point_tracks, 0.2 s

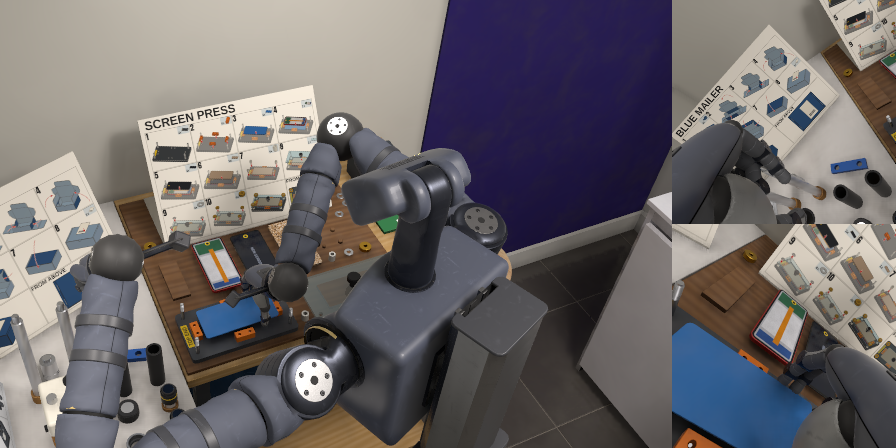R -166 170 1641, -10 67 73, -43 -69 58, 69, tips 15 5 124, 23 89 125, 7 89 125, -10 43 56, -22 42 51. L -359 124 1278, -7 73 68, 54 60 -59, 14, tips 15 -27 124, 15 -67 125, 6 -43 74, -10 -40 66, -21 -39 60. Base. Camera 1311, 7 -73 -68
0: (257.5, 268.0, 1.553)
1: (264.0, 320.3, 1.616)
2: (248.2, 288.3, 1.667)
3: (0.015, 0.005, 0.124)
4: (0.023, 0.089, 0.125)
5: (0.007, 0.089, 0.125)
6: (-0.010, 0.043, 0.056)
7: (-0.022, 0.042, 0.051)
10: (105.4, 247.1, 1.196)
11: (118.9, 306.0, 1.268)
12: (111.2, 292.4, 1.288)
13: (0.015, -0.027, 0.124)
14: (0.015, -0.067, 0.125)
15: (0.006, -0.043, 0.074)
16: (-0.010, -0.040, 0.066)
17: (-0.021, -0.039, 0.060)
base: (0.000, 0.000, 0.000)

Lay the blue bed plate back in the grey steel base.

0: (257.4, 269.3, 1.556)
1: (262.5, 318.9, 1.623)
2: (249.3, 292.1, 1.666)
3: (0.016, 0.023, 0.124)
4: (0.023, 0.079, 0.125)
5: (0.006, 0.080, 0.124)
7: (-0.021, 0.041, 0.052)
10: (105.7, 246.9, 1.196)
11: (119.2, 305.8, 1.268)
12: (111.5, 292.2, 1.288)
13: (0.015, -0.026, 0.124)
15: (0.006, -0.043, 0.073)
17: (-0.021, -0.039, 0.059)
